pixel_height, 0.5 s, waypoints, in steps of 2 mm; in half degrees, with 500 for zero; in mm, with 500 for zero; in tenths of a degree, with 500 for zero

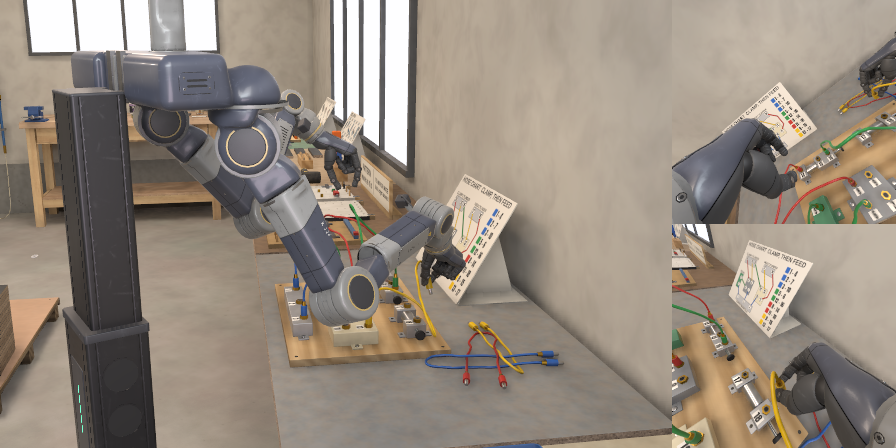R 200 523 1559, -30 89 34, 76 1 65, 0, tips 14 38 124, 15 61 126, 7 45 62, -10 43 56, -22 42 51. L 22 352 1802, 14 99 2, -98 14 -13, 14, tips 15 -27 124, 15 -68 126, 7 -44 74, -10 -41 65, -21 -39 59. Base. Camera 1524, 0 25 97, 100 1 0

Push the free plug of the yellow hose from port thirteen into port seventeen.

R410281482527482526500t505534483i507464481m500500500r500500500l501499500 L345182586500500500501t500500500i500500500r500500500l500500500 B500500500
